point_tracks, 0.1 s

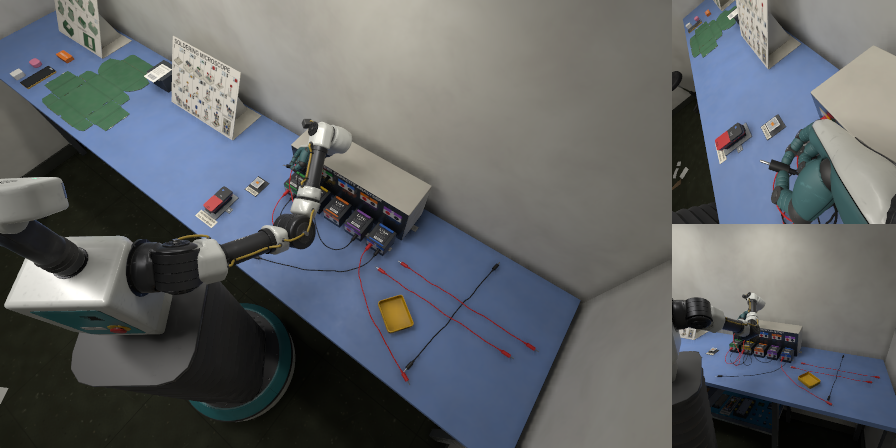R -157 -189 1227, -68 68 27, -19 -52 83, 1, tips 17 34 106, 18 57 108, 6 45 62, -10 43 56, -22 41 51. Base. Camera 1207, -3 -49 -87
0: (312.5, 142.6, 1.194)
1: (289.8, 169.6, 1.218)
2: (289.3, 167.2, 1.236)
3: (0.017, 0.034, 0.106)
4: (0.018, 0.057, 0.108)
5: (0.006, 0.045, 0.062)
6: (-0.010, 0.043, 0.056)
7: (-0.022, 0.041, 0.051)
base: (0.000, 0.000, 0.000)

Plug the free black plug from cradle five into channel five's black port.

0: (313.0, 143.1, 1.192)
1: (290.3, 170.1, 1.216)
2: (289.8, 167.8, 1.233)
3: (0.018, 0.042, 0.103)
4: (0.020, 0.049, 0.105)
7: (-0.021, 0.041, 0.051)
base: (-0.018, -0.006, -0.070)
